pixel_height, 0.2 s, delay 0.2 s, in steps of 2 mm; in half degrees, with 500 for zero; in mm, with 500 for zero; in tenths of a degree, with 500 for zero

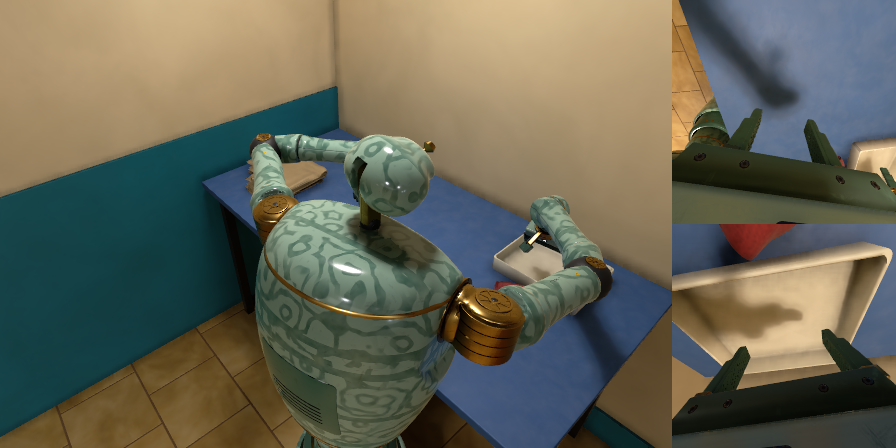R 589 886 989, 29 93 24, -69 3 72, 101. L 89 777 1054, 8 100 3, 93 -9 37, 60. Base. Camera 1778, -2 61 80, 100 4 0

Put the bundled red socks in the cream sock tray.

R534260453499500502509 L375215501 B500500500
